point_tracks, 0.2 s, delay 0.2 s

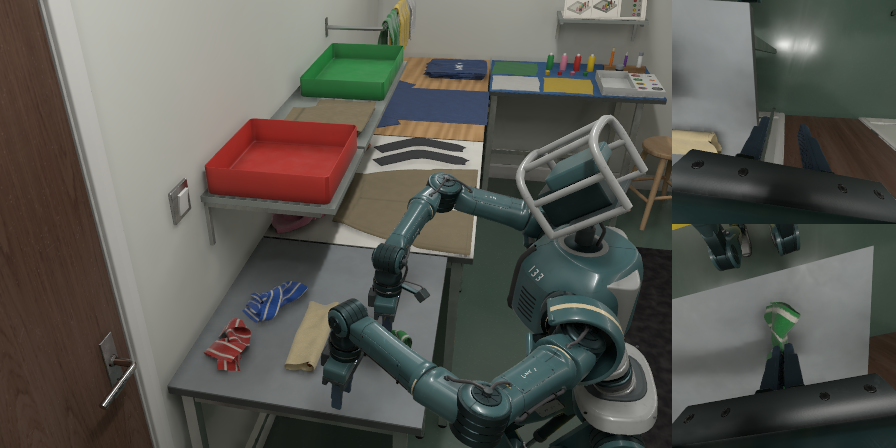R 124 258 1496, 3 86 50, -23 49 -84, 4. L 12 353 1279, -5 84 54, -40 47 -79, 40. Base. Camera 1095, -3 -86 -51
0: (387.1, 289.4, 1.436)
1: (387.1, 326.5, 1.506)
2: (385.5, 332.8, 1.486)
10: (344.2, 351.3, 1.215)
11: (334.8, 403.8, 1.256)
12: (346.1, 383.9, 1.303)
base: (0.000, 0.000, 0.000)

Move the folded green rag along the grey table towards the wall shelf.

0: (387.5, 274.2, 1.443)
1: (387.4, 312.0, 1.513)
2: (386.1, 317.2, 1.496)
10: (344.3, 351.2, 1.215)
11: (334.9, 403.8, 1.256)
12: (346.2, 383.8, 1.303)
